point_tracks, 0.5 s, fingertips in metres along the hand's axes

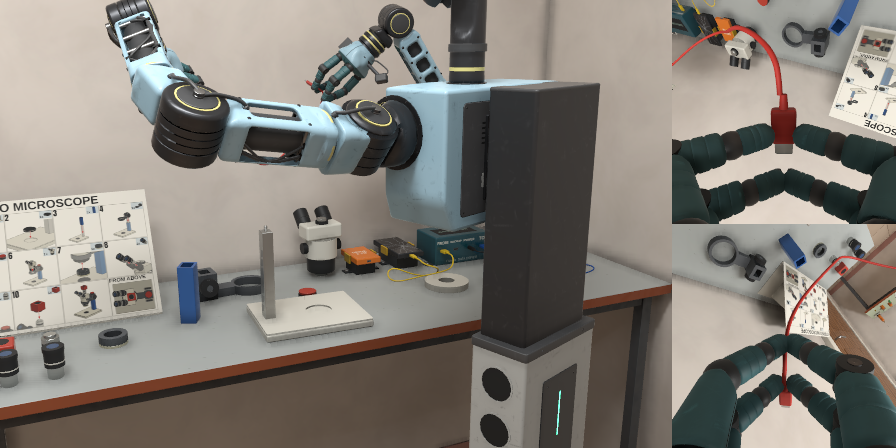R -28 -295 1587, -72 68 14, -35 -18 -92, 0, tips 19 -3 132, 19 8 132, -19 9 131, -19 -7 131. L -306 -228 1345, 11 48 87, -87 47 -15, 11, tips 19 13 108, 19 -14 108, -19 -5 108, -19 6 108. Base. Camera 607, -1 -97 -25
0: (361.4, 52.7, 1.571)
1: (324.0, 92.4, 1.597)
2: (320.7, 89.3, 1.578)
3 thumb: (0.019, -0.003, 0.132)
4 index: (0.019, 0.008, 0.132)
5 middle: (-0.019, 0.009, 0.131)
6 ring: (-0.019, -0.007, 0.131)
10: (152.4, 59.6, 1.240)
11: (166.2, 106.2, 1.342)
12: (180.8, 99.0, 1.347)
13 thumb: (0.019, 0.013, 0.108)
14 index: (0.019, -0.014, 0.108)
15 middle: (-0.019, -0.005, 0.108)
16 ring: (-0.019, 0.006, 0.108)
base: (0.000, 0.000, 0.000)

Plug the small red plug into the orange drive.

0: (361.8, 52.8, 1.572)
1: (324.3, 92.5, 1.598)
2: (321.1, 89.3, 1.579)
3 thumb: (0.019, 0.009, 0.125)
4 index: (0.019, -0.010, 0.123)
5 middle: (-0.019, -0.006, 0.124)
6 ring: (-0.019, 0.008, 0.123)
10: (153.0, 59.5, 1.241)
11: (169.2, 104.8, 1.344)
12: (178.7, 100.2, 1.347)
13 thumb: (0.019, 0.010, 0.106)
14 index: (0.019, -0.007, 0.104)
15 middle: (-0.019, -0.001, 0.104)
16 ring: (-0.019, 0.002, 0.105)
base: (-0.032, -0.056, -0.002)
